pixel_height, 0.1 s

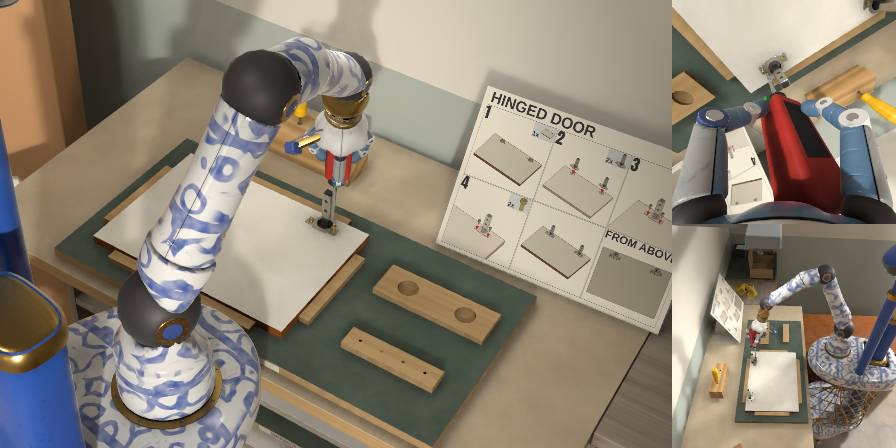R 54 1214 1459, -2 95 32, 0 -32 95, 42, tips 0 -27 145, 24 17 145, -26 16 146. Base. Camera 1411, 3 68 73, 100 -4 0

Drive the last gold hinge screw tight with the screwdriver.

R336163198500500500485t499518492i460484474m545487470
